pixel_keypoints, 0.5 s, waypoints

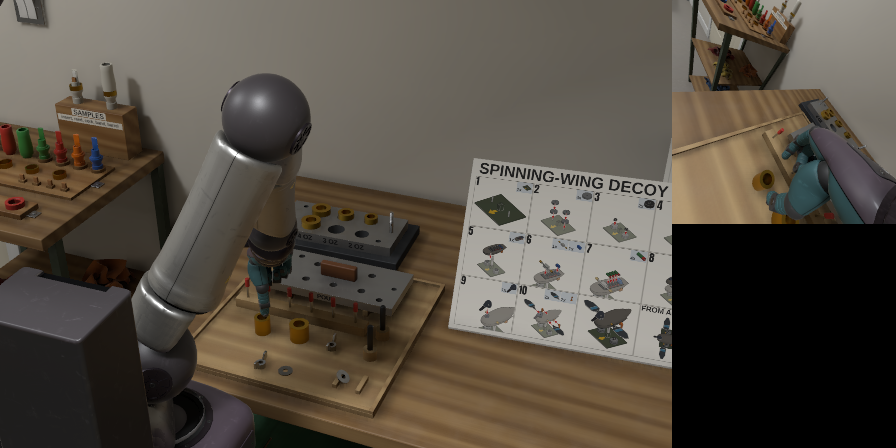R -125 126 1530, 2 86 50, -15 -49 86, 32, tips 15 15 125, 15 79 126, 6 44 74, -10 40 66, -22 39 59. Base. Camera 943, -1 -87 -49

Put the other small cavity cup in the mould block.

R421532502427632504424609501t500503500i500498500m500500499r500500500l500500500 B500500500
